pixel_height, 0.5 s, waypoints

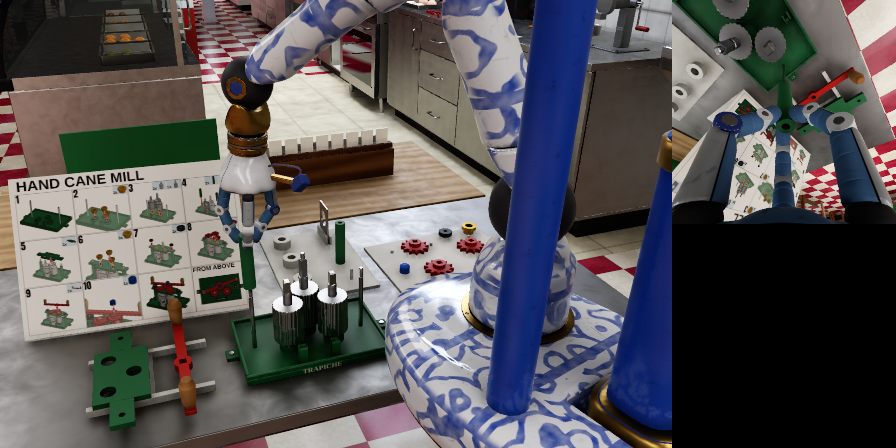R -148 456 875, -7 100 2, -78 -5 -62, 14, tips 0 -12 145, 12 8 145, -17 8 147. Base. Camera 689, -1 44 90, 100 1 0

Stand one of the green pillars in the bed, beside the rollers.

R248241225500500500486t499512494i482496491m527488483 B500500500
